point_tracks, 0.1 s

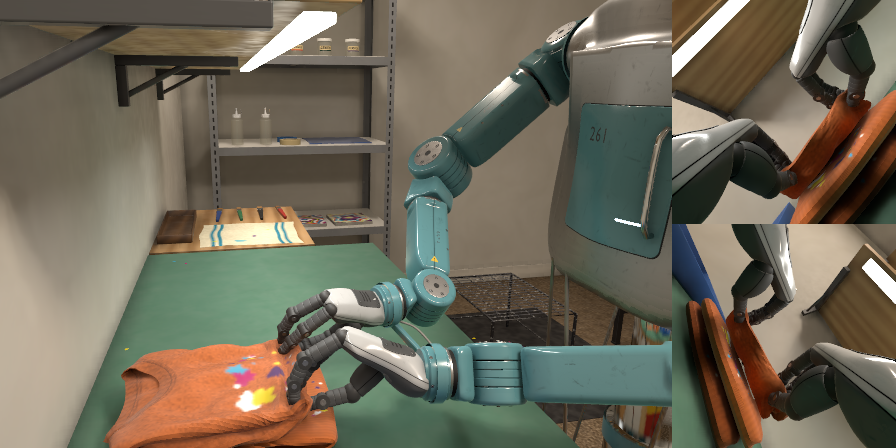R -62 165 745, -84 55 3, -41 -59 -69, 0, tips 19 40 123, 24 57 127, 3 52 125. L -38 196 618, -82 57 -4, 57 81 13, 2, tips 14 -39 123, 18 -56 126, 3 -55 125. Base. Camera 414, 0 -97 -24
0: (363.3, 296.4, 0.741)
1: (293.1, 346.9, 0.752)
2: (286.3, 340.5, 0.738)
3: (0.019, 0.040, 0.123)
4: (0.024, 0.057, 0.127)
5: (0.003, 0.052, 0.125)
10: (387.7, 334.6, 0.622)
11: (307.1, 403.4, 0.619)
12: (296.0, 388.4, 0.617)
13: (0.014, -0.039, 0.123)
14: (0.018, -0.056, 0.126)
15: (0.003, -0.055, 0.125)
base: (0.000, 0.000, 0.000)

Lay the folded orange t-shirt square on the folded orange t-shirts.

0: (367.5, 299.5, 0.744)
1: (297.6, 349.9, 0.754)
2: (290.8, 343.6, 0.740)
3: (0.019, 0.066, 0.111)
4: (0.019, 0.034, 0.116)
5: (0.005, 0.043, 0.120)
10: (392.7, 337.7, 0.623)
11: (311.9, 405.9, 0.620)
12: (301.9, 392.3, 0.618)
13: (0.018, -0.065, 0.111)
14: (0.020, -0.036, 0.117)
15: (0.005, -0.046, 0.120)
